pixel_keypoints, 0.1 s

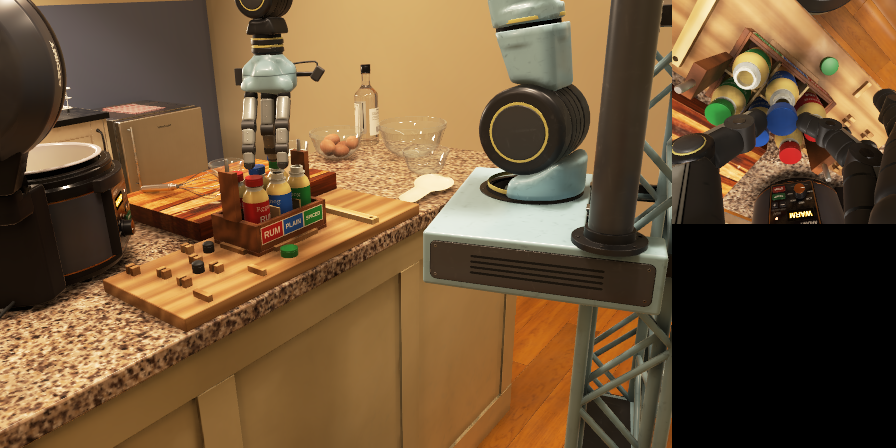R -118 -148 1165, 4 95 32, -8 33 -94, 28, tips 0 -29 176, 30 95 176, 0 22 178, -30 95 176. Camera 470, -5 -94 -34

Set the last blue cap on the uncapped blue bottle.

R435310507441400501438406513t500514496i500500500m500480492r500500500
